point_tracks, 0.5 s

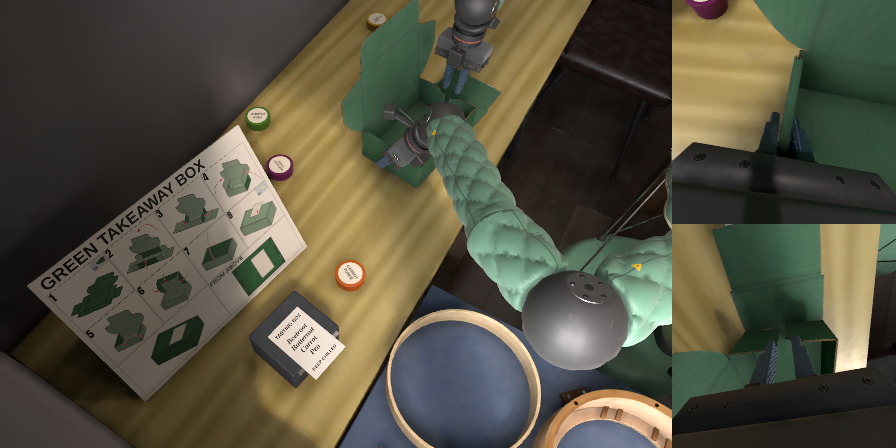R 273 -324 1255, -6 60 80, 81 49 -31, 22. L 111 -145 1215, -45 22 86, 64 -59 49, 14. Camera 976, 0 -54 -84
0: (465.1, 39.0, 1.159)
1: (444.4, 80.5, 1.261)
2: (460.2, 87.8, 1.248)
10: (415.0, 139.9, 1.111)
11: (388.8, 154.8, 1.223)
12: (379.7, 163.0, 1.207)

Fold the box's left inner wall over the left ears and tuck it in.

0: (475.4, 29.8, 1.191)
1: (459.2, 73.3, 1.290)
2: (473.0, 73.1, 1.289)
10: (414.7, 145.7, 1.127)
11: (388.0, 160.4, 1.238)
12: (379.3, 168.3, 1.221)
